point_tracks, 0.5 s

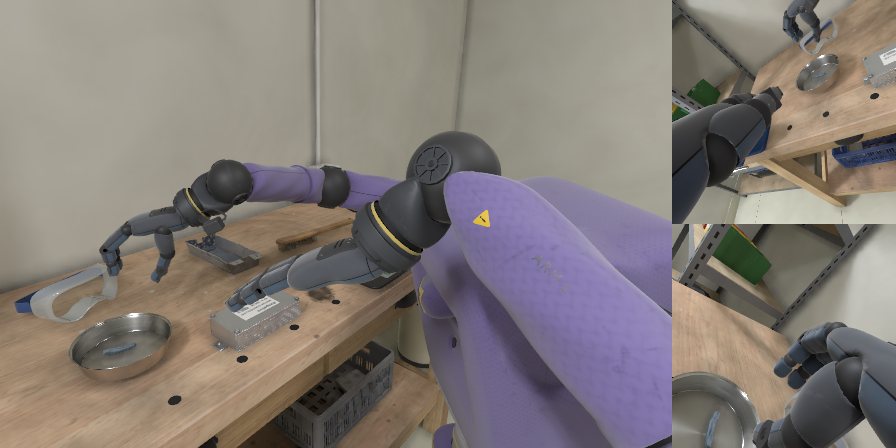R -316 72 642, -35 91 24, -91 -27 -31, 44, tips 17 11 105, 26 70 106, 7 70 106. L -16 106 412, -9 93 36, 97 16 -17, 26, tips 51 -88 64, 26 -130 85, 7 -130 85. Camera 1321, 1 -94 -34
0: (154.1, 198.7, 0.614)
1: (156.9, 273.1, 0.652)
2: (114.0, 263.7, 0.632)
3: (0.017, 0.011, 0.105)
4: (0.026, 0.070, 0.106)
5: (0.007, 0.070, 0.106)
10: (328.8, 217.3, 0.369)
11: (341.6, 332.3, 0.408)
12: (297.3, 323.2, 0.416)
13: (0.051, -0.088, 0.064)
14: (0.026, -0.130, 0.085)
15: (0.007, -0.130, 0.085)

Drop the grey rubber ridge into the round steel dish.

done
